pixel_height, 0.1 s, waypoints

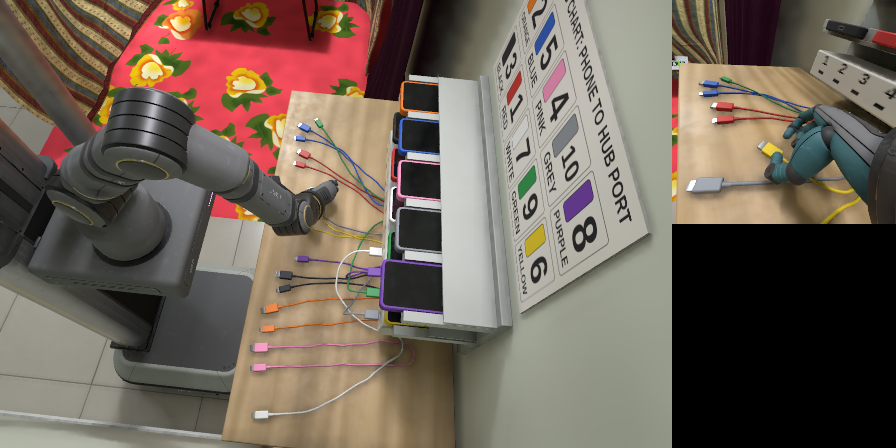R -13 814 501, -24 86 44, 86 -2 51, 14, tips 15 20 91, 15 57 91, 5 36 62. Base. Camera 832, 4 89 46, 100 -4 0

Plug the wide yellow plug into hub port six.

R314193012499521500501t500500500i500500500m500500499 B501500500
